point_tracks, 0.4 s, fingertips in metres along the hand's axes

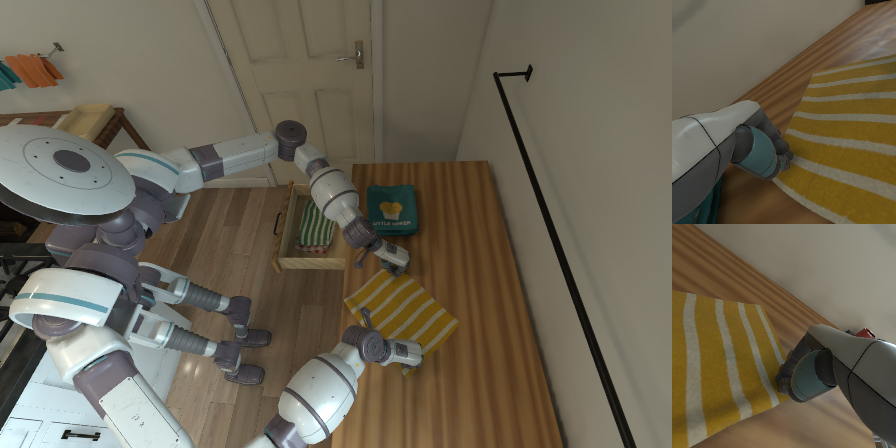R 211 421 1012, 12 58 80, 99 1 -15, 0, tips 20 52 153, 30 63 155, 6 60 154. L 217 175 1188, 14 58 80, -98 -1 18, 0, tips 19 -52 152, 30 -62 155, 5 -60 153. Base. Camera 1886, -12 -58 -81
0: (404.7, 347.4, 0.915)
1: (399.3, 357.7, 1.013)
2: (405.8, 358.2, 1.010)
3 thumb: (0.020, 0.052, 0.153)
4 index: (0.030, 0.063, 0.155)
5 middle: (0.006, 0.060, 0.154)
10: (394.4, 254.3, 1.092)
11: (391.4, 270.6, 1.190)
12: (396.9, 270.8, 1.187)
13 thumb: (0.019, -0.052, 0.152)
14 index: (0.030, -0.062, 0.155)
15 middle: (0.005, -0.060, 0.153)
base: (0.000, 0.000, 0.000)

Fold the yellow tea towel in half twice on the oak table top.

0: (414.2, 344.8, 0.917)
1: (408.2, 355.6, 1.015)
2: (414.5, 354.5, 1.014)
3 thumb: (0.023, 0.069, 0.147)
4 index: (0.029, 0.049, 0.149)
5 middle: (0.006, 0.056, 0.151)
10: (380.6, 256.4, 1.097)
11: (378.5, 272.9, 1.194)
12: (383.8, 271.9, 1.193)
13 thumb: (0.023, -0.068, 0.146)
14 index: (0.029, -0.048, 0.149)
15 middle: (0.007, -0.056, 0.151)
